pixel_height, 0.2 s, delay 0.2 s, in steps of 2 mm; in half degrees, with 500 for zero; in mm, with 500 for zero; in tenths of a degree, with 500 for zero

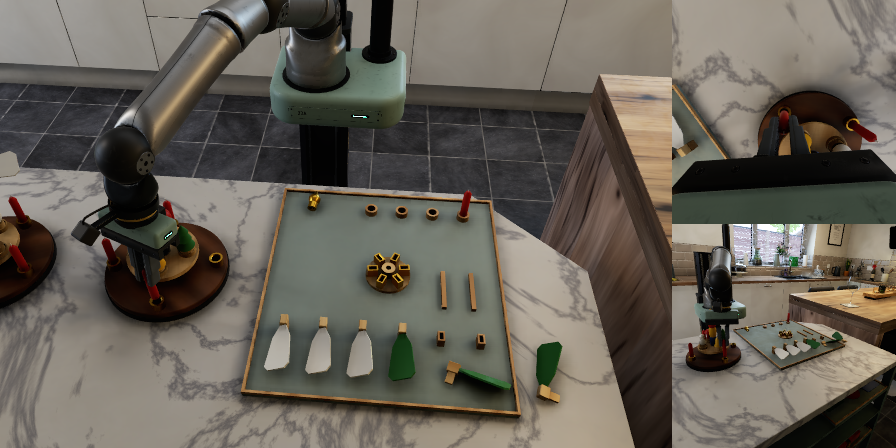R -296 734 596, -6 99 -12, -89 0 45, 12. Base. Camera 1699, 0 72 70, 100 0 0

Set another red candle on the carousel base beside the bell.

R148277478501500501488 B500500500
